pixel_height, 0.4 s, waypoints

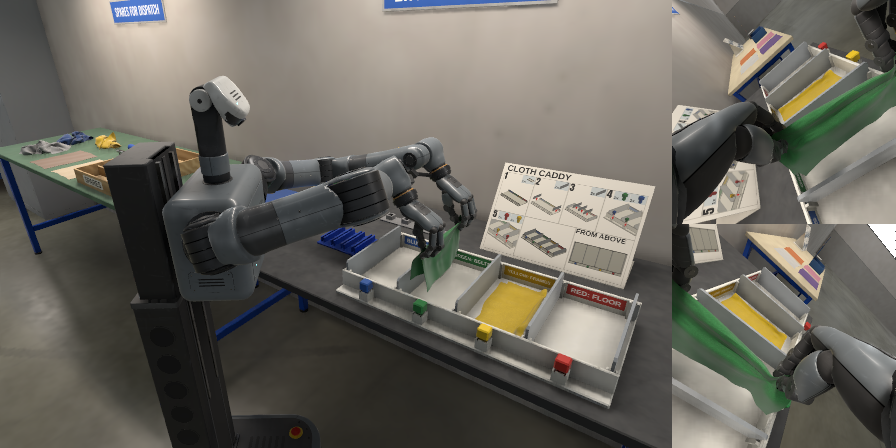R 216 552 997, -1 100 -1, 79 0 -62, 0, tips 14 40 122, 24 50 125, 6 55 123, -13 48 121. L 322 553 1156, 0 100 0, -77 0 63, 0, tips 18 -60 117, 26 -72 124, 6 -69 123, -14 -68 121. Base. Camera 728, -2 43 90, 100 4 0

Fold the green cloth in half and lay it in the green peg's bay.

R422254157500500500500t507529486i498478489m500494497r500500500 L448226157500500500500t503484490i498517495m500506498r500500500 B500500500
